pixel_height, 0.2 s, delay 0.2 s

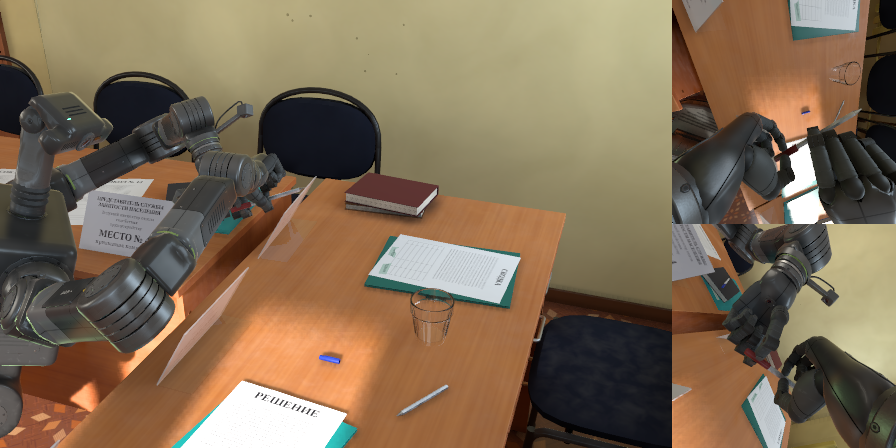R -131 595 1258, 40 83 38, -13 -36 92, 0, tips 18 37 106, 19 55 107, 6 44 66, -10 41 58, -22 40 53. L -190 609 1241, 30 26 -92, -26 -90 -34, 0, tips 18 -35 106, 21 -55 108, 6 -44 68, -10 -40 61, -21 -40 54. Camera 865, -1 46 89, 100 1 0

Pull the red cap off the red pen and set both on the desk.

R271200270t502506497i501495497m500500499r500501499l501500500 L237211255500500500500t501487493i501513492m500500496r500499497l500499497
